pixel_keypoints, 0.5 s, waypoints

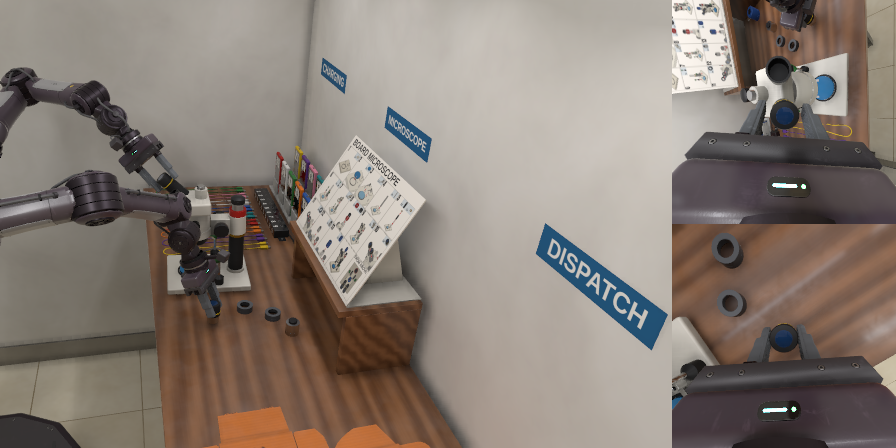R -315 216 1482, 27 89 37, -20 43 -88, 36. L -462 -116 1558, 62 76 20, -78 57 27, 51. Base. Camera 942, 11 -89 -45

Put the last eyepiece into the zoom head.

R351501449372560446366571455 L300383500 B500500500
